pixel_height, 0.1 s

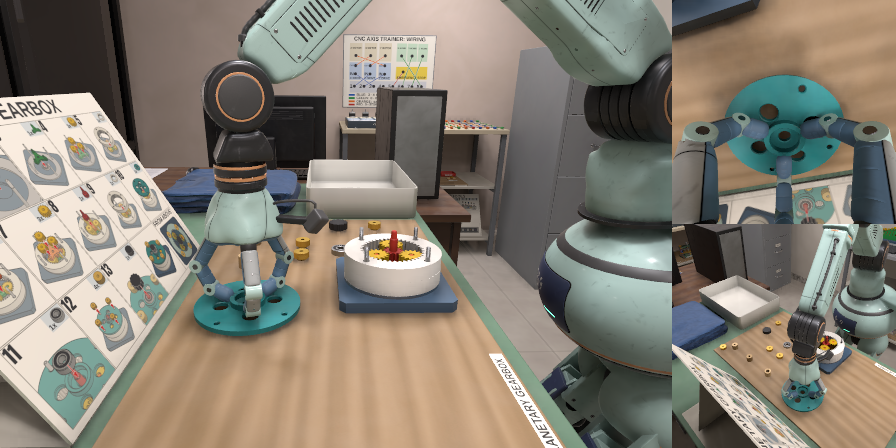R -108 269 499, 0 100 -1, -67 0 -74, 39, tips 0 -27 132, 24 14 132, -24 14 132. Base. Camera 288, 0 31 95, 100 -1 0

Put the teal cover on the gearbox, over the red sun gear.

R249287039500502500485t500506497i491495496m509495496 B500500500
